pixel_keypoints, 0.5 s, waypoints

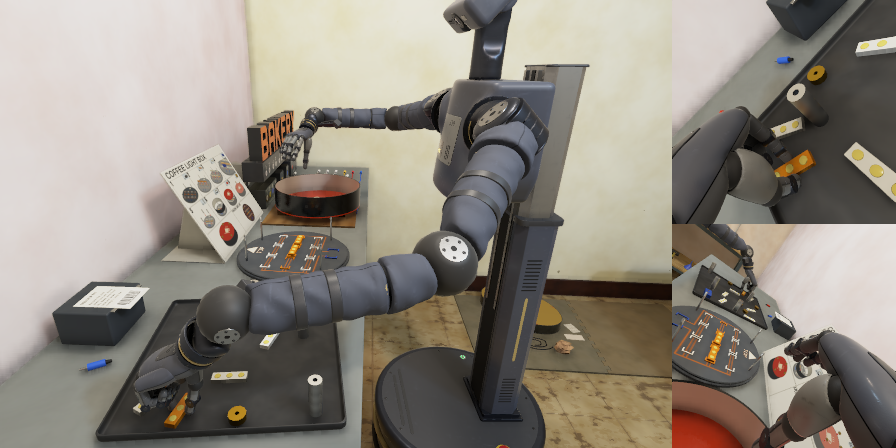R -128 -213 1328, -15 99 -5, -30 -9 -95, 96, tips 15 -12 123, 21 106 124, 4 106 125, -13 107 122, -28 104 102. L -244 280 601, -2 92 38, 98 10 -18, 7, tips 15 -30 125, 16 -60 127, 6 -43 74, -10 -41 66, -22 -39 59. Base. Camera 504, 0 -93 -37

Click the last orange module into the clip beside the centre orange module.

R468356500468412500455400500t500500500i500500500m500500500r500500500l500500500 L330663492348760493336756492t501486496i502513495m500500496r500500496l502500496 B500500500
